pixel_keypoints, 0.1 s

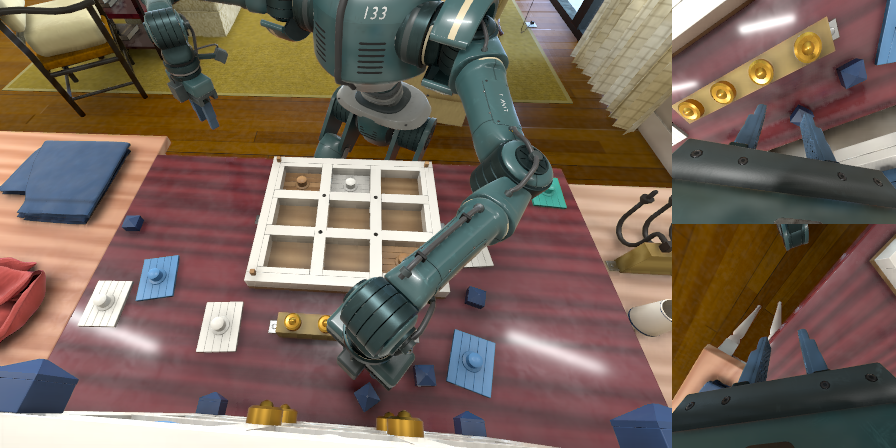R -320 -261 752, 2 54 84, 75 55 -37, 37. L 42 211 476, 0 57 82, 73 57 -39, 47. Base. Camera 599, -2 -54 -84

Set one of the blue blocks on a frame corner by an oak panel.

R339265509354328508368342509 L533668523546717519505697489
